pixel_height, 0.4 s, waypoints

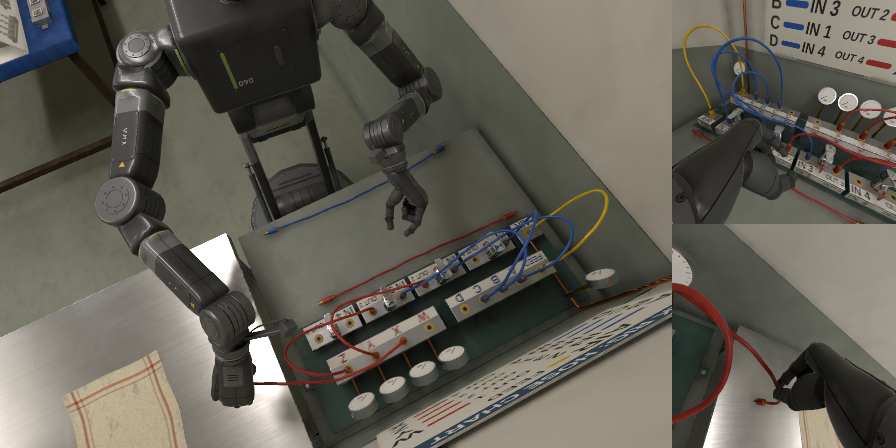R -237 876 2, -15 99 -1, 5 0 -100, 0, tips 15 38 126, 16 53 126, 6 45 62, -10 43 56, -22 42 51. L 91 892 343, -28 72 -64, -91 0 41, 13, tips 15 -27 124, 15 -66 125, 7 -43 74, -10 -40 66, -21 -39 60. Base. Camera 1076, -6 93 37, 100 7 0

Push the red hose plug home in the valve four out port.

R237384227499502508500t504535482i507466482m500499500r500500500l500500500 L399227184500500500501t501501500i500500500m500500500r500500500l500500500 B500500500
